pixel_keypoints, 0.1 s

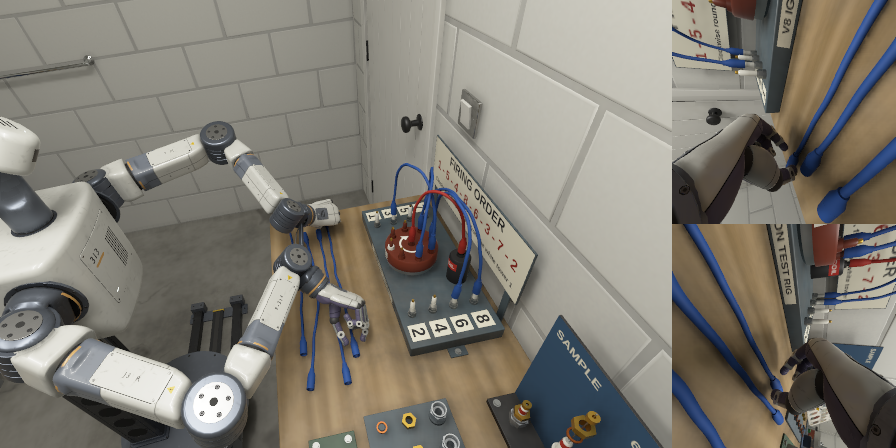R 41 261 809, 19 98 -2, 98 -19 7, 14, tips 15 27 125, 15 67 125, 7 43 74, -10 40 66, -22 40 59. L -29 -7 1113, -3 9 99, -98 18 -5, 14, tips 15 -27 124, 15 -67 126, 6 -44 74, -10 -41 65, -21 -40 59. Base. Camera 1580, -10 -74 -67

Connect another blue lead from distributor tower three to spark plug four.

R507594507509673507525667507t500500500i500500500m500500500r500500500l500500500 L491491503488498503495496502t500501500i500500500m500500500r500500500l500500500 B500500500
